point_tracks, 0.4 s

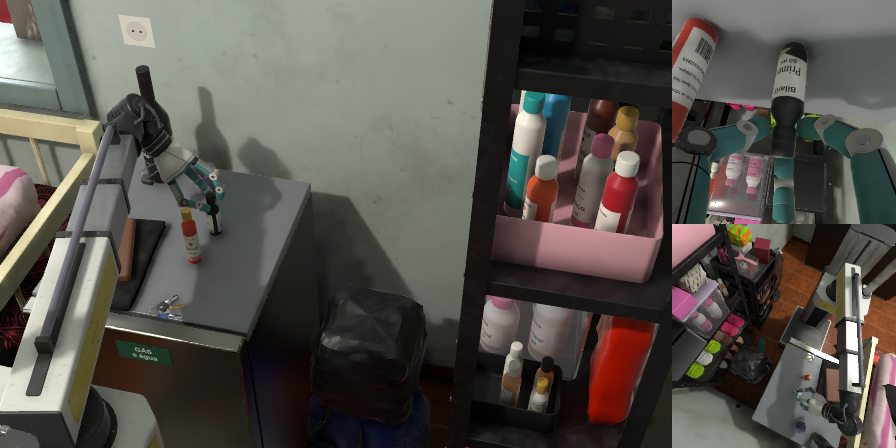R -269 -55 1895, 64 69 34, 55 -72 42, 27, tips 0 -23 146, 18 11 147, -18 10 147. Camera 1350, -3 -73 -68
0: (171.5, 158.0, 1.854)
1: (203.8, 205.4, 1.885)
2: (217.1, 190.0, 1.905)
3: (0.000, -0.023, 0.146)
4: (0.018, 0.011, 0.147)
5: (-0.018, 0.010, 0.147)

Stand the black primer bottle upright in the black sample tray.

0: (171.5, 157.9, 1.854)
1: (206.9, 201.7, 1.889)
2: (214.0, 193.5, 1.900)
3: (0.000, -0.018, 0.147)
4: (0.015, 0.008, 0.147)
5: (-0.013, 0.007, 0.147)
